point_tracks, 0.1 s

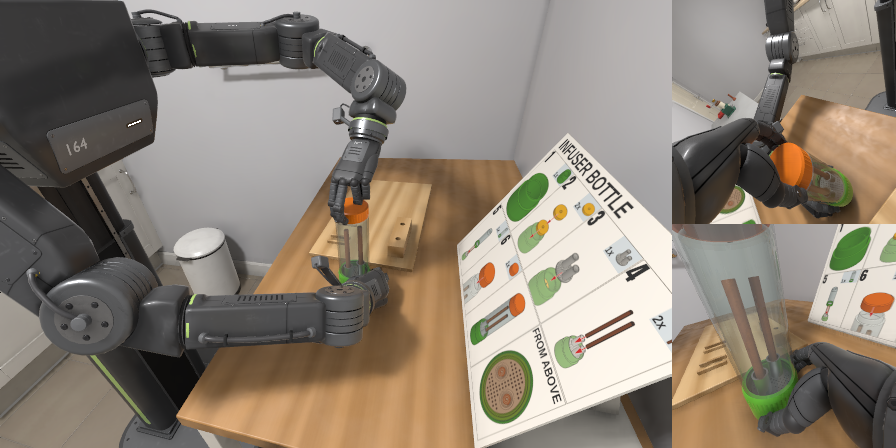R 44 117 643, -26 17 95, 91 -29 30, 56, tips 14 4 104, 20 73 106, 6 71 105, -9 36 47, -19 36 42. L 25 -27 557, 9 83 56, 51 -52 68, 51, tips 13 -7 105, 20 -71 105, 5 -72 105, -8 -35 48, -18 -34 43. Base. Camera 471, -8 -83 -55
0: (380.0, 281.1, 0.528)
1: (339.6, 287.4, 0.631)
2: (373.2, 274.6, 0.654)
3: (0.014, 0.004, 0.104)
4: (0.020, 0.073, 0.106)
5: (0.006, 0.071, 0.105)
6: (-0.009, 0.036, 0.047)
7: (-0.019, 0.036, 0.042)
10: (344.0, 140.7, 0.490)
11: (358.9, 197.9, 0.581)
12: (339.2, 217.7, 0.532)
13: (0.013, -0.007, 0.105)
14: (0.020, -0.071, 0.105)
15: (0.005, -0.072, 0.105)
16: (-0.008, -0.035, 0.048)
17: (-0.018, -0.034, 0.043)
base: (0.000, 0.000, 0.000)

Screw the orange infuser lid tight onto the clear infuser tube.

0: (379.9, 281.5, 0.529)
1: (342.7, 286.5, 0.634)
2: (369.8, 276.1, 0.652)
3: (0.014, 0.037, 0.098)
4: (0.019, 0.055, 0.104)
5: (0.005, 0.056, 0.103)
6: (-0.009, 0.036, 0.046)
7: (-0.018, 0.036, 0.042)
10: (344.0, 140.5, 0.490)
11: (360.5, 201.9, 0.569)
12: (335.9, 213.9, 0.542)
13: (0.014, -0.041, 0.097)
14: (0.019, -0.054, 0.103)
15: (0.005, -0.052, 0.101)
16: (-0.008, -0.035, 0.047)
17: (-0.018, -0.035, 0.042)
